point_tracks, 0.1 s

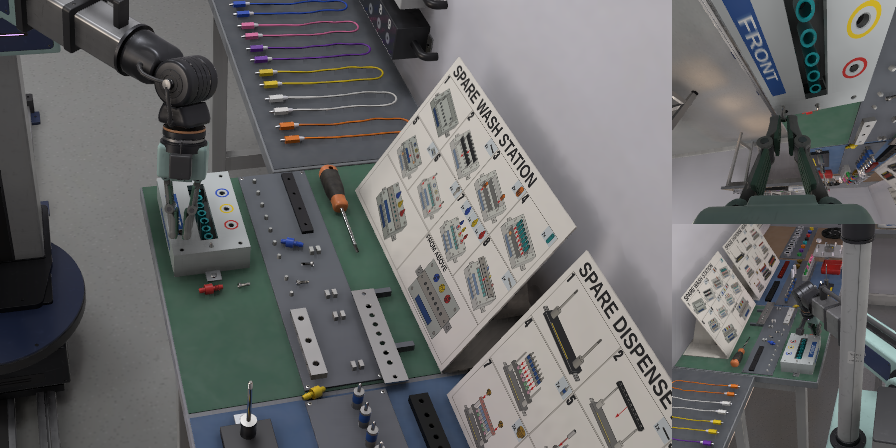R -238 6 1555, -8 94 32, 100 7 6, 8. Base. Camera 1137, 9 -74 -66
0: (182.5, 151.1, 1.517)
1: (170.6, 226.3, 1.554)
2: (188.7, 227.5, 1.556)
base: (0.000, 0.000, 0.000)

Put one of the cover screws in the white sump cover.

0: (198.6, 120.4, 1.596)
1: (187.5, 196.3, 1.593)
2: (200.5, 197.1, 1.595)
